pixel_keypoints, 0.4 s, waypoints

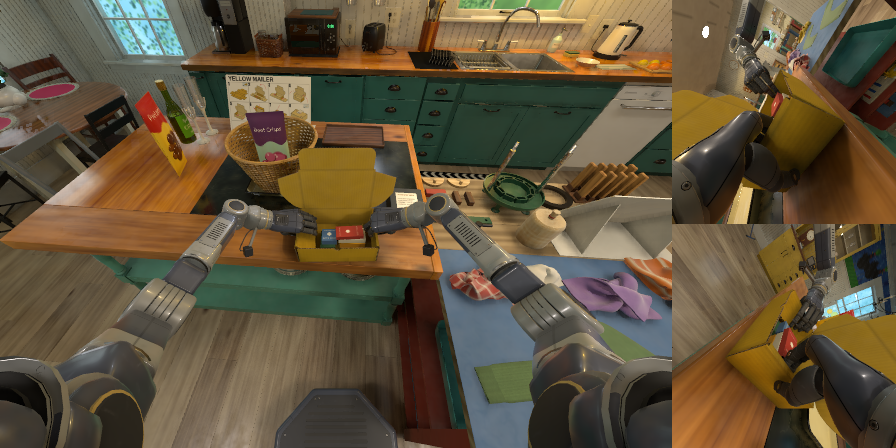R 126 28 785, -17 28 95, -99 -5 -16, 4, tips 14 36 124, 22 54 125, 6 54 125, -10 43 56, -22 42 51. L -107 30 815, 36 26 89, -93 11 34, 48, tips 16 -16 124, 21 -82 126, 4 -75 125, -12 -76 122, -28 -90 109. Base. Head 0 49. Camera 677, 0 -65 -76

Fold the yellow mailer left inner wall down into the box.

R551496500538512499535511501t505531486i497484493m499487494r500500500l501499501 L450496512460516502473514514t500488498i500510499m500509499r500506500l500500500 B500500500 E500500
